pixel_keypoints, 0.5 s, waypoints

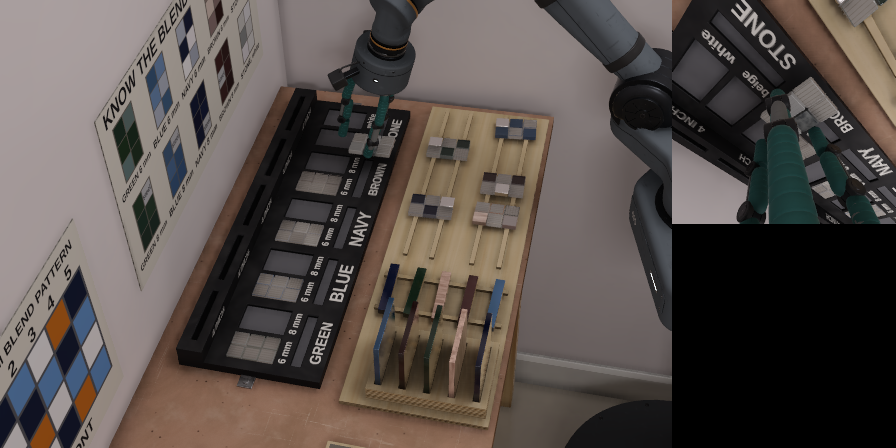R 48 -156 1926, -17 66 73, 95 30 -5, 57. Base. Camera 1309, -6 -71 -70

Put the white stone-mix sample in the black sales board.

R516245541485309540523328540 B500500500
